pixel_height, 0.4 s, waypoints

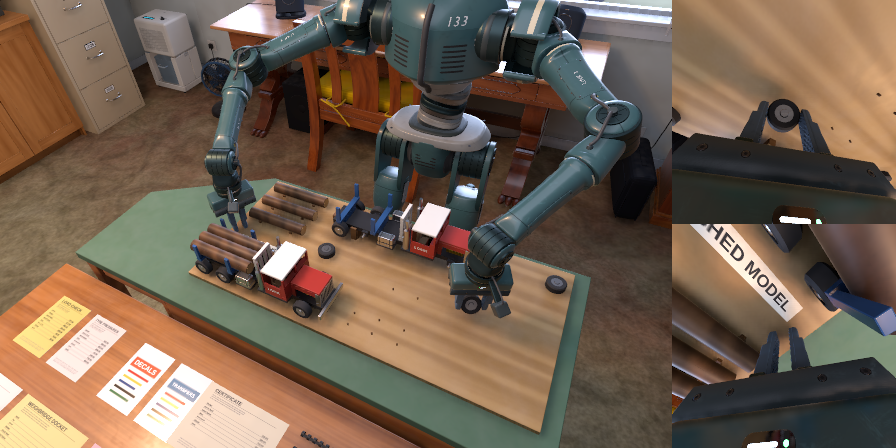R -314 821 865, 0 100 0, -86 0 -51, 16. L 236 782 553, 1 99 14, -100 0 7, 43. Base. Camera 845, -4 69 72, 100 6 0

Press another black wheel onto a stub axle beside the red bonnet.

R240227011500500499500 L447280059547540487488 B500500500
